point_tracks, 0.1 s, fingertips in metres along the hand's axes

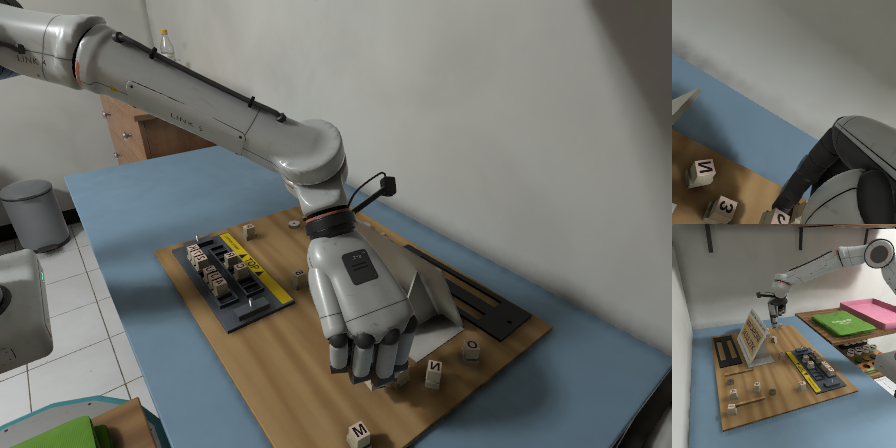R 50 195 545, 0 87 50, 47 44 -77, 5, tips 21 45 176, 23 82 178, 9 61 101, -14 57 90, -30 56 81. Base. Camera 511, 0 -87 -49
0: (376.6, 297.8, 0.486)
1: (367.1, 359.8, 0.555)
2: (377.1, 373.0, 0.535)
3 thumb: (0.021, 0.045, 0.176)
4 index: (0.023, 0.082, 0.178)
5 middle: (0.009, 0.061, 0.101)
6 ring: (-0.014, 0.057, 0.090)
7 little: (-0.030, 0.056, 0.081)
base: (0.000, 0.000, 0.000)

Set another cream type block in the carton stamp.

0: (352.1, 271.2, 0.494)
1: (345.2, 337.3, 0.561)
2: (354.8, 345.7, 0.547)
3 thumb: (0.022, 0.058, 0.173)
4 index: (0.024, 0.071, 0.174)
5 middle: (0.009, 0.061, 0.097)
6 ring: (-0.014, 0.057, 0.086)
7 little: (-0.029, 0.057, 0.077)
